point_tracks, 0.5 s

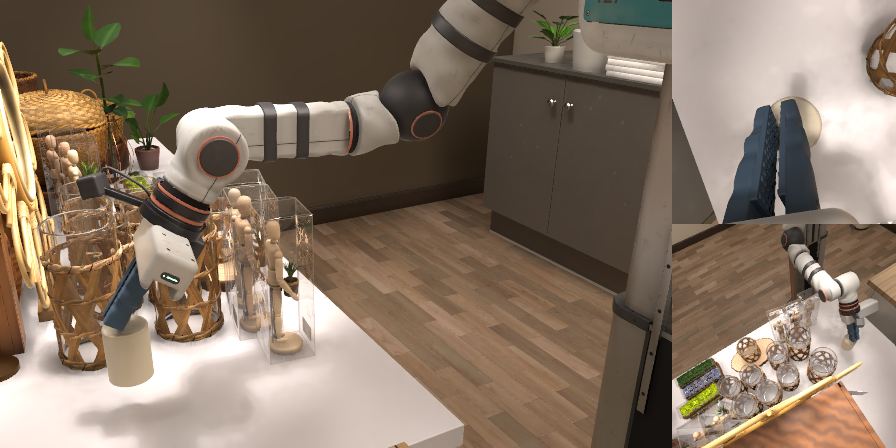R -240 96 717, -53 84 13, -33 -34 88, 7. Camera 1290, -1 -93 -37
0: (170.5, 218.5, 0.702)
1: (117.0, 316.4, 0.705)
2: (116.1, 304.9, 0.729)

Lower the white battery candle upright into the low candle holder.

0: (178.4, 130.2, 0.707)
1: (123.4, 222.1, 0.725)
2: (126.4, 215.7, 0.744)
